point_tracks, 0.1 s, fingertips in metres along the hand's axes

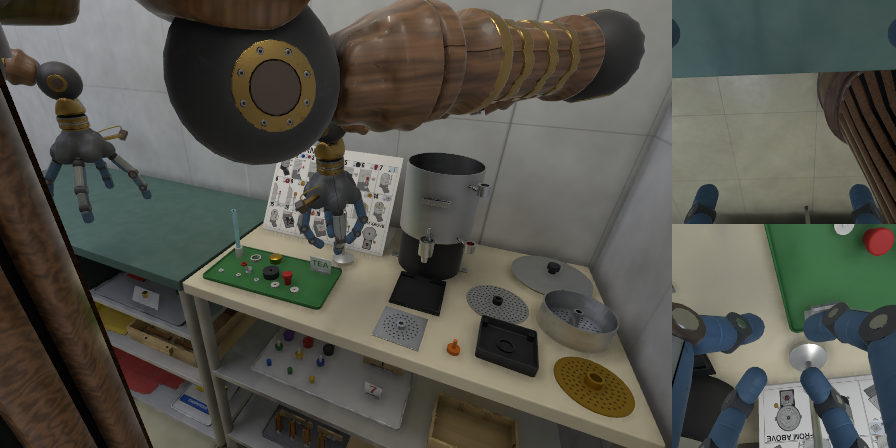R -4 37 810, 4 85 53, -21 -51 83, 50, tips 0 -35 179, 35 0 179, 0 35 178, -35 0 179. L -620 -68 874, -2 88 47, 94 -14 31, 195, tips 0 110 179, 110 0 179, 0 -110 179, -110 0 179. Base. Camera 548, 2 -89 -46
0: (331.0, 194.3, 0.747)
1: (336.6, 246.5, 0.781)
2: (330.6, 230.7, 0.840)
3 thumb: (0.000, -0.035, 0.179)
4 index: (0.035, 0.000, 0.179)
5 middle: (0.000, 0.035, 0.178)
6 ring: (-0.035, 0.000, 0.179)
10: (83.3, 152.2, 0.817)
11: (144.5, 192.5, 0.907)
12: (49.2, 202.1, 0.841)
13 thumb: (0.000, 0.110, 0.179)
14 index: (0.110, 0.000, 0.179)
15 middle: (0.000, -0.110, 0.179)
16 ring: (-0.110, 0.000, 0.179)
base: (0.000, 0.000, 0.000)

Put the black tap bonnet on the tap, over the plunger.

0: (311.1, 199.6, 0.764)
1: (315.8, 251.0, 0.796)
2: (312.1, 235.4, 0.855)
5 middle: (0.000, 0.034, 0.178)
6 ring: (-0.034, 0.000, 0.179)
10: (83.2, 152.2, 0.817)
11: (144.4, 192.5, 0.906)
12: (49.1, 202.1, 0.841)
